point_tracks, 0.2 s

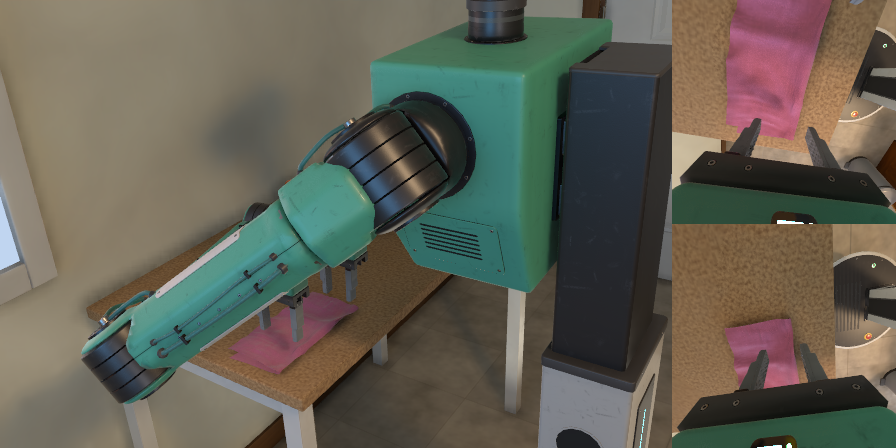R 6 130 1399, 5 89 46, 81 23 -54, 47. L -100 189 1290, 6 90 43, 81 21 -54, 66. Base. Camera 779, -8 -90 -43
0: (335.4, 235.5, 1.344)
1: (324.6, 284.3, 1.417)
2: (352.1, 293.9, 1.381)
10: (273.9, 269.3, 1.239)
11: (298.7, 333.7, 1.267)
12: (262.4, 320.2, 1.314)
base: (0.000, 0.000, 0.000)

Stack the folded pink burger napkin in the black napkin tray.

0: (335.3, 235.5, 1.344)
1: (324.5, 284.2, 1.417)
2: (352.0, 293.8, 1.381)
10: (274.5, 274.3, 1.245)
11: (300.0, 338.2, 1.272)
12: (263.9, 325.2, 1.319)
